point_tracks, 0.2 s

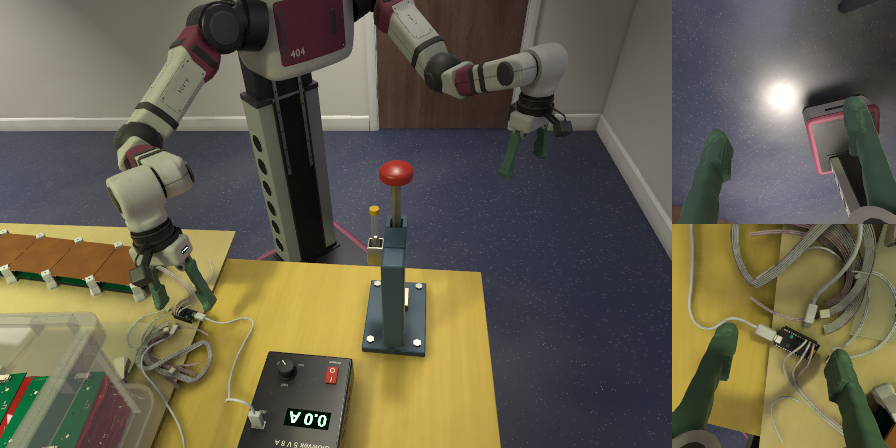R -261 130 777, 19 85 50, -95 3 30, 80. L 400 -133 965, 9 77 63, -81 42 -41, 100. Camera 609, -9 -78 -63
0: (156.6, 241.1, 0.718)
1: (208.6, 299.4, 0.762)
2: (158.9, 298.4, 0.792)
10: (532.9, 108.1, 0.889)
11: (503.9, 171.1, 0.940)
12: (540.0, 150.6, 0.989)

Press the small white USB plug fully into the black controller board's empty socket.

0: (158.0, 246.0, 0.717)
1: (208.5, 304.4, 0.762)
2: (163.2, 300.1, 0.797)
10: (533.0, 108.1, 0.889)
11: (503.9, 171.2, 0.940)
12: (540.0, 150.7, 0.989)
